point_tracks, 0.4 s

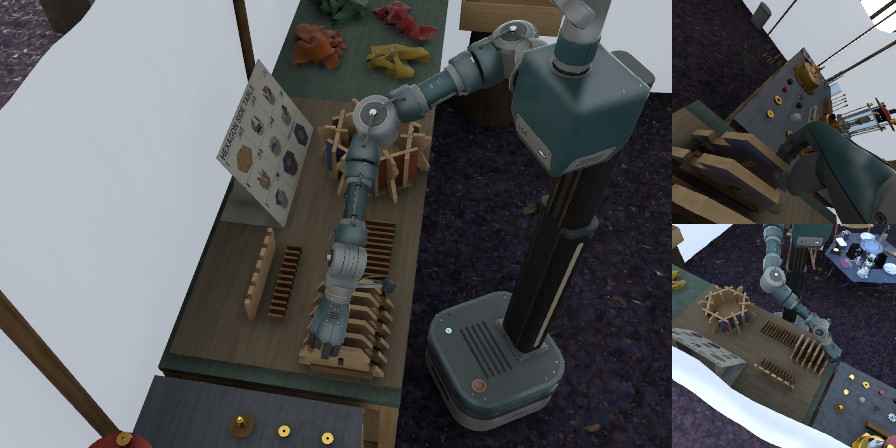R -14 279 1406, -18 60 78, -17 76 -62, 7, tips 15 36 124, 23 58 126, 6 58 126, -10 40 62, -21 39 56. Base. Camera 2191, -4 -63 -78
0: (338.3, 320.4, 1.312)
1: (329.9, 340.1, 1.414)
2: (327.8, 350.5, 1.398)
3: (0.015, 0.036, 0.124)
4: (0.023, 0.058, 0.126)
5: (0.006, 0.058, 0.126)
6: (-0.010, 0.040, 0.062)
7: (-0.021, 0.039, 0.056)
base: (0.000, 0.000, 0.000)

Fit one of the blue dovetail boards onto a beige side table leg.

0: (337.4, 301.0, 1.254)
1: (328.4, 324.3, 1.354)
2: (326.8, 332.3, 1.341)
3: (0.017, 0.053, 0.118)
4: (0.022, 0.050, 0.123)
5: (0.006, 0.048, 0.122)
6: (-0.010, 0.041, 0.058)
7: (-0.021, 0.039, 0.053)
